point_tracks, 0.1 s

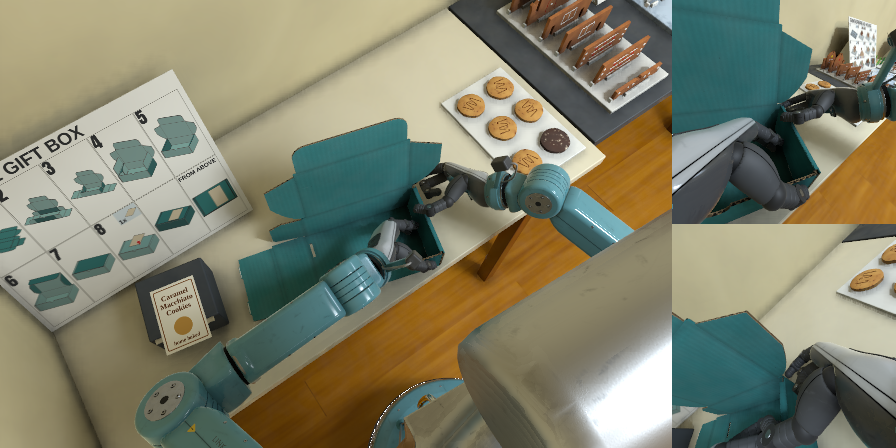R 138 -49 935, -91 39 17, -10 -59 80, 41, tips 15 9 117, 15 85 118, 6 44 75. L 151 48 914, 76 25 60, 24 75 -61, 75, tips 19 -16 124, 21 -104 125, 1 -107 125. Base. Camera 900, -6 -41 -91
0: (475.0, 168.5, 0.914)
1: (415.3, 205.2, 0.910)
2: (407.9, 186.7, 0.959)
3: (0.015, 0.009, 0.117)
4: (0.015, 0.085, 0.118)
5: (0.006, 0.044, 0.075)
10: (372.2, 234.3, 0.841)
11: (430.6, 272.1, 0.885)
12: (412.0, 229.6, 0.943)
13: (0.019, -0.016, 0.124)
14: (0.021, -0.104, 0.125)
15: (0.001, -0.107, 0.125)
base: (0.000, 0.000, 0.000)

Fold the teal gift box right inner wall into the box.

0: (473.0, 174.8, 0.912)
1: (413.3, 212.1, 0.909)
2: (405.6, 192.1, 0.956)
10: (371.9, 234.9, 0.846)
11: (430.2, 272.8, 0.888)
12: (411.6, 231.2, 0.947)
13: (0.018, -0.017, 0.124)
15: (-0.003, -0.110, 0.125)
